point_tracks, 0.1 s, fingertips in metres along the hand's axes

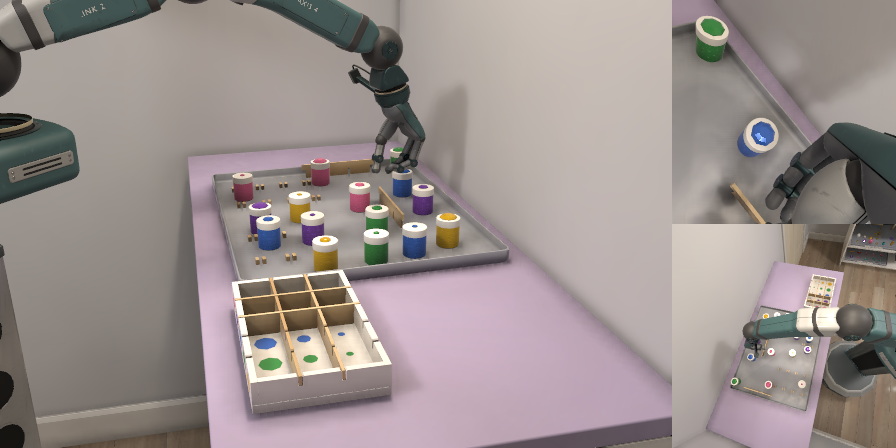R 105 -104 1421, -33 92 21, 87 21 45, 11, tips 15 18 125, 20 45 120, 5 41 112. Base. Camera 504, -2 -93 -37
0: (411.7, 109.7, 1.396)
1: (382.7, 167.1, 1.414)
2: (396.1, 171.0, 1.428)
3 thumb: (0.015, 0.018, 0.125)
4 index: (0.020, 0.045, 0.120)
5 middle: (0.005, 0.041, 0.112)
base: (0.000, 0.000, 0.000)

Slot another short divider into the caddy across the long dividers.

0: (411.7, 111.3, 1.400)
1: (383.1, 168.7, 1.418)
2: (396.4, 172.5, 1.432)
3 thumb: (0.015, 0.017, 0.125)
5 middle: (0.005, 0.042, 0.112)
